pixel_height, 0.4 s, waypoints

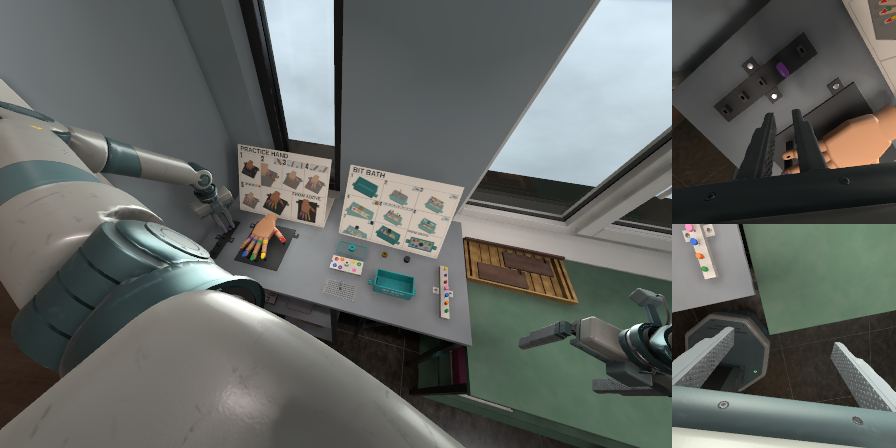R 488 572 60, 1 100 1, 82 0 -58, 128. L -435 718 544, 0 100 -1, 70 0 72, 22. Base. Head 35 52. Camera 816, 0 79 61, 100 0 0

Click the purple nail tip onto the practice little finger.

R560362244 L225223062501443500500 B500500500
